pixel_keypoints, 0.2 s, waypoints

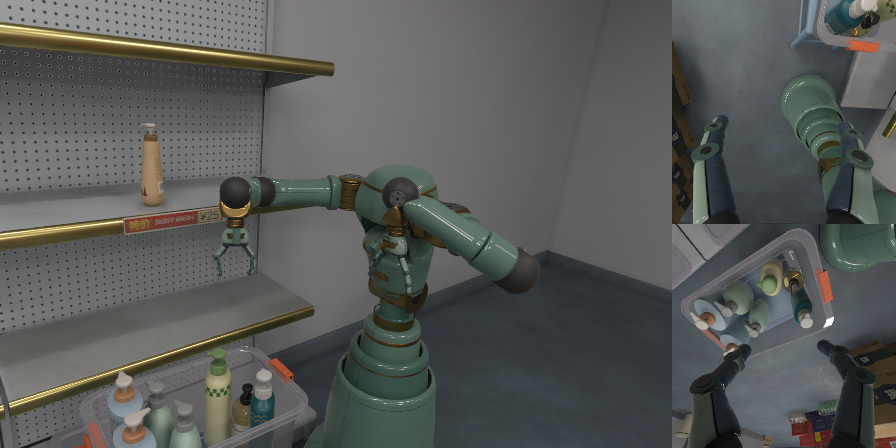R -218 103 1008, -4 99 14, 96 0 29, 53, tips 0 -32 97, 0 32 97. L 103 111 907, -9 95 30, -66 -28 70, 83, tips 0 50 96, 0 -49 97. Camera 1325, 9 -95 -30

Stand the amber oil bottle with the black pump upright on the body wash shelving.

R402512502388594504418589511t500500500i500500500 L559496500
